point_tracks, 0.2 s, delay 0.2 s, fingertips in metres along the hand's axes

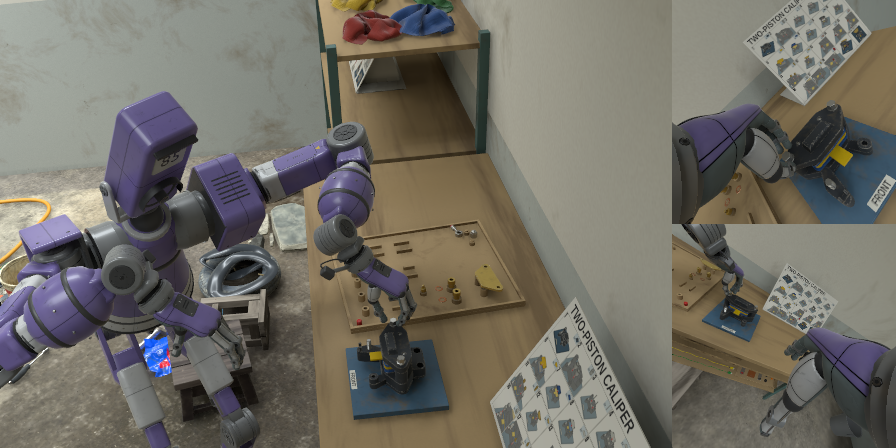R -229 229 1359, 8 83 56, 99 1 -16, 96, tips 15 -12 123, 21 106 124, 4 106 125, -13 107 122. L 119 199 1616, 13 84 53, -95 -5 31, 20, tips 16 -29 124, 23 -64 125, 6 -65 125, -10 -40 65. Base. Camera 2014, -7 -83 -55
0: (194.5, 299.6, 1.292)
1: (175.7, 350.2, 1.368)
2: (238.1, 352.9, 1.350)
3 thumb: (0.015, -0.012, 0.123)
4 index: (0.021, 0.106, 0.124)
5 middle: (0.004, 0.106, 0.125)
6 ring: (-0.013, 0.107, 0.122)
10: (385.7, 271.6, 1.552)
11: (381.8, 316.1, 1.622)
12: (400.2, 317.8, 1.609)
13 thumb: (0.016, -0.029, 0.124)
14 index: (0.023, -0.064, 0.125)
15 middle: (0.006, -0.065, 0.125)
16 ring: (-0.010, -0.040, 0.065)
base: (0.000, 0.000, 0.000)

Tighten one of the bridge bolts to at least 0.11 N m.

0: (194.3, 299.7, 1.292)
1: (175.6, 350.3, 1.368)
2: (238.0, 353.0, 1.350)
10: (387.2, 275.7, 1.545)
11: (384.7, 323.4, 1.606)
12: (398.9, 313.9, 1.624)
13 thumb: (0.016, -0.030, 0.124)
15 middle: (0.006, -0.064, 0.125)
16 ring: (-0.010, -0.040, 0.066)
